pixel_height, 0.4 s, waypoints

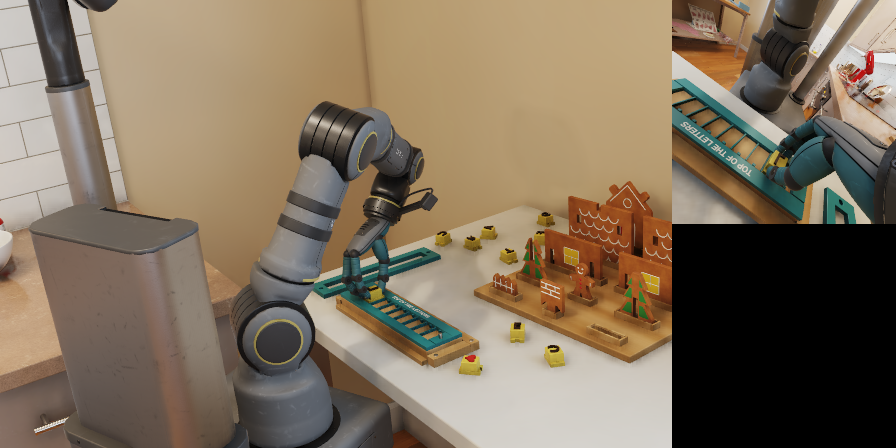R -9 577 1236, 8 97 -24, -86 -5 -50, 17, tips 12 24 104, 17 53 105, 3 55 105. Base. Camera 618, -4 35 94, 99 12 0

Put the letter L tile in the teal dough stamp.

R372290038500500500485t500509497i500494498m501496498
